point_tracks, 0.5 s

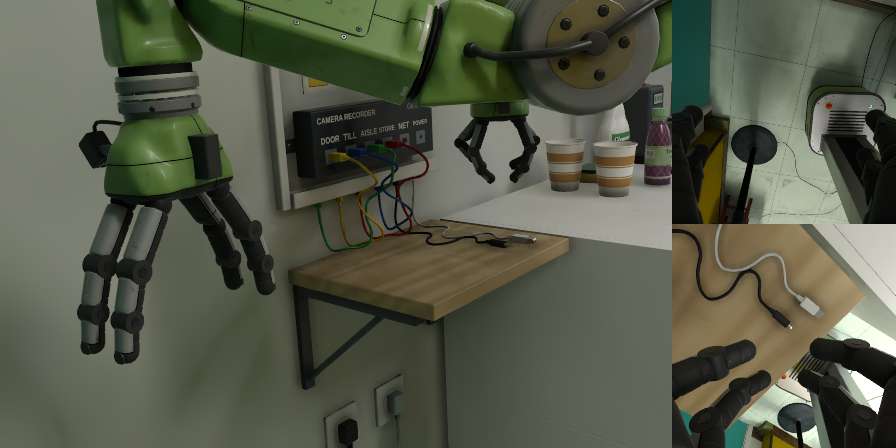R 278 -87 1203, 7 97 23, 100 -6 -5, 38, tips 18 -27 131, 18 27 131, -18 20 147, -18 -20 146. L -117 64 558, 7 97 24, 56 -24 79, 126, tips 18 74 147, 18 -74 147, -18 -74 147, -18 74 147. Base. Camera 353, -7 -97 -24
0: (498.3, 100.0, 1.175)
1: (482.0, 172.8, 1.204)
2: (516.5, 170.8, 1.201)
3: (0.018, -0.027, 0.131)
4: (0.018, 0.027, 0.131)
5: (-0.018, 0.020, 0.147)
6: (-0.018, -0.020, 0.146)
10: (165.5, 152.4, 0.529)
11: (246.9, 276.8, 0.615)
12: (109.4, 338.4, 0.500)
13: (0.018, 0.074, 0.147)
14: (0.018, -0.074, 0.147)
15: (-0.018, -0.074, 0.147)
16: (-0.018, 0.074, 0.147)
base: (0.000, 0.000, 0.000)

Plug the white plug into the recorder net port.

0: (506.9, 134.5, 1.221)
1: (498.6, 206.1, 1.229)
2: (516.5, 199.7, 1.268)
3: (0.018, -0.027, 0.130)
5: (-0.018, 0.020, 0.146)
6: (-0.018, -0.019, 0.146)
10: (165.2, 152.5, 0.529)
11: (246.8, 276.7, 0.616)
12: (109.3, 338.4, 0.500)
